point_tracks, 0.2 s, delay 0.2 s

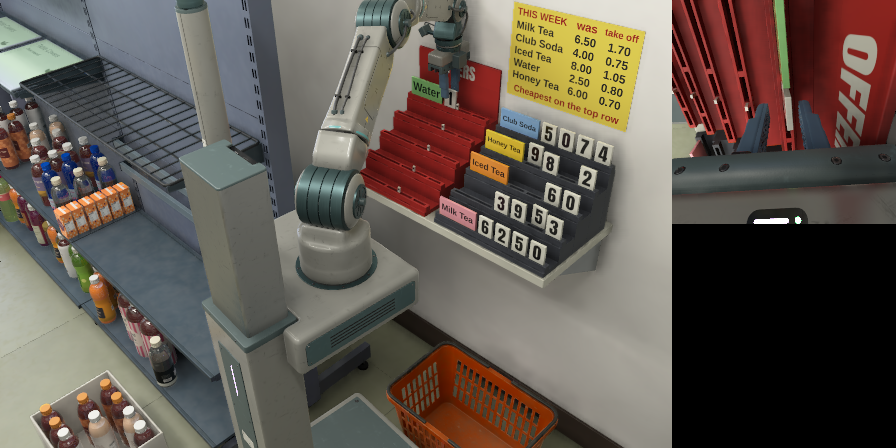R 300 -352 1802, 12 78 61, 73 -49 47, 30. Base. Camera 1016, -7 -81 -58
0: (447.9, 46.5, 1.728)
1: (442.7, 93.0, 1.790)
2: (455.1, 85.6, 1.813)
base: (0.000, 0.000, 0.000)

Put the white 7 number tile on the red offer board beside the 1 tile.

0: (454.5, 32.0, 1.689)
1: (448.4, 80.4, 1.750)
2: (461.7, 72.5, 1.775)
